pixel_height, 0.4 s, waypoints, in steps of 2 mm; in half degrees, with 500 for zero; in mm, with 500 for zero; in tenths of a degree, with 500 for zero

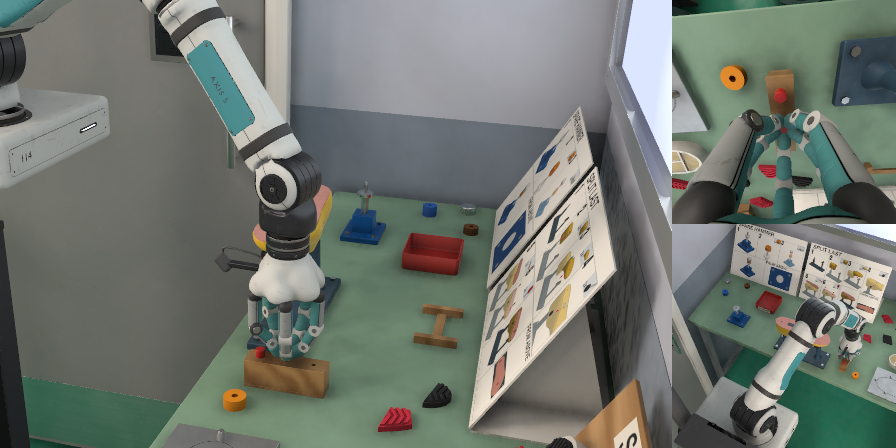R -50 605 1021, 0 100 0, 95 0 31, 7, tips 0 -12 146, 11 -3 146, 7 9 146, -7 9 147, -11 -3 146. Base. Camera 1521, 1 37 93, 100 -3 0

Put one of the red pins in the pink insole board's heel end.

R290249526500500500522t500527481i466511469m478471469r523469467l535511469 B500500500
